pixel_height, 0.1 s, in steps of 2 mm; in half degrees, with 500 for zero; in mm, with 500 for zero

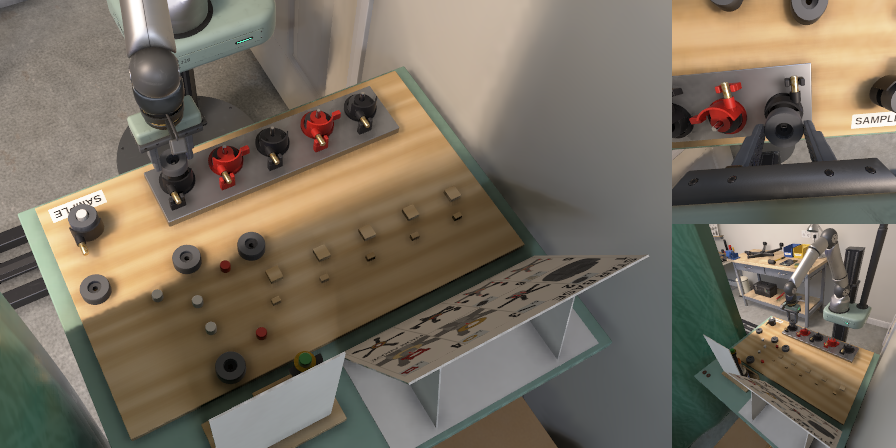R -207 1093 759, 0 100 0, -88 0 -48, 49. Camera 1988, 6 86 50, 100 -7 0

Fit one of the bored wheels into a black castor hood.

R172158445500500500488
